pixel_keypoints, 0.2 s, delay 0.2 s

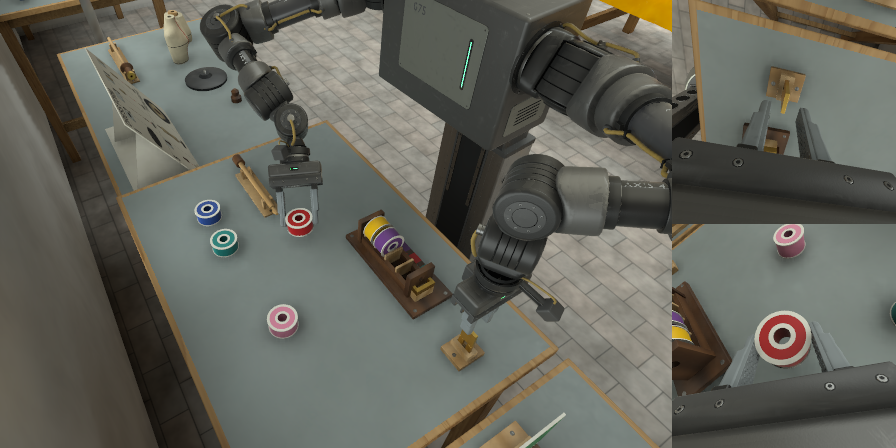R -78 -9 990, 8 100 -4, -100 8 3, 57. L 233 159 766, 0 66 75, -85 40 -34, 30. Camera 795, 0 -67 -75

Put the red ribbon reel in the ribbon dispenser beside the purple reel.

R469401462491484450464490488 L657580500627652500650631500
